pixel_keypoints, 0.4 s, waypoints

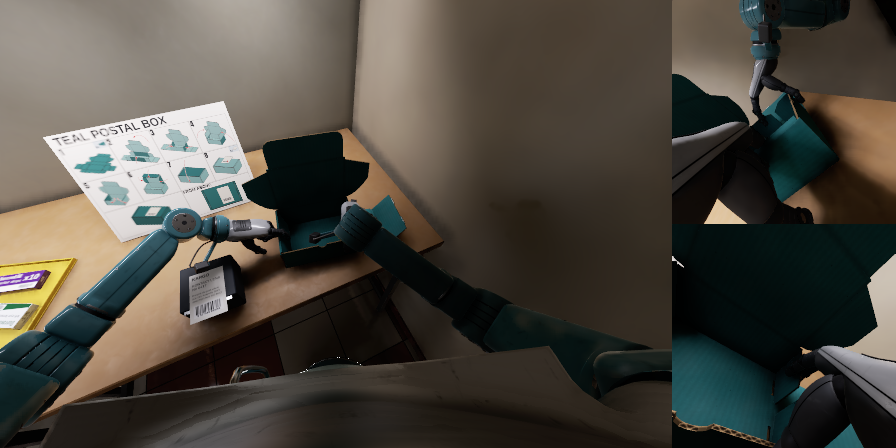R 34 17 634, 0 51 86, 8 -86 51, 96, tips 15 -14 120, 21 108 122, 4 111 122. L -174 59 626, 28 47 84, -89 46 4, 37, tips 15 -12 125, 13 -90 124, 8 -39 68. Base. Head -6 54. Camera 1416, 0 -59 -81

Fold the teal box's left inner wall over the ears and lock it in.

R514456458510525461514472466t501501501i500500500m500500499 L414507523432541518445531520t500500500i503538497m497487515
